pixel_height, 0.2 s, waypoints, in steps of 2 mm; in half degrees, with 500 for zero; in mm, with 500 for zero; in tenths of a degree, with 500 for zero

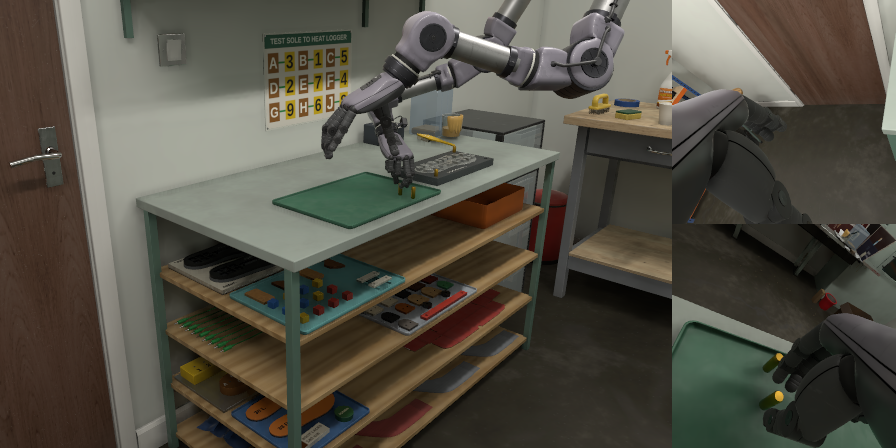R 189 495 1674, 0 100 0, 47 0 -88, 26, tips 15 26 124, 22 67 125, 5 67 125, -11 40 66, -27 37 59. L 48 256 1063, 0 100 0, 100 0 5, 96, tips 15 12 123, 26 -105 124, 5 -106 125, -16 -106 122, -40 -102 103. Base. Camera 1389, 0 35 94, 100 -1 0

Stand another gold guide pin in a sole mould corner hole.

R400183443500500499499t500500500i500500500m500500500r500500500l500500499 L361149566t500500500 B500500500
